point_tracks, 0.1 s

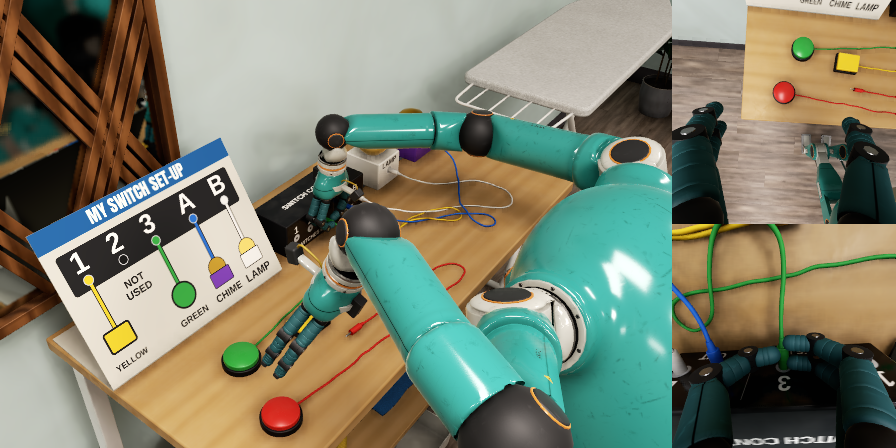R -14 0 1532, -4 78 62, -63 47 -62, 3, tips 0 -12 129, 12 7 130, -12 10 130. L -36 151 973, -31 60 73, 60 -47 64, 126, tips 0 75 145, 12 -74 147, -12 -74 147. Base. Camera 1725, -1 -80 -60
0: (330.5, 178.3, 1.457)
1: (332.1, 220.5, 1.539)
2: (325.4, 225.5, 1.524)
3: (0.000, -0.012, 0.129)
4: (0.012, 0.007, 0.130)
5: (-0.012, 0.010, 0.130)
10: (336.2, 285.3, 0.885)
11: (340.4, 302.8, 1.020)
12: (274.7, 362.4, 0.926)
13: (0.000, 0.075, 0.145)
14: (0.012, -0.074, 0.147)
15: (-0.012, -0.074, 0.147)
base: (0.000, 0.000, 0.000)

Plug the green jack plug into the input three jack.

0: (328.1, 177.1, 1.462)
1: (328.9, 219.5, 1.543)
2: (323.2, 223.7, 1.531)
3: (0.000, 0.002, 0.119)
4: (0.012, -0.005, 0.123)
5: (-0.012, -0.002, 0.123)
10: (334.0, 284.9, 0.887)
11: (338.7, 302.5, 1.022)
12: (272.9, 362.0, 0.928)
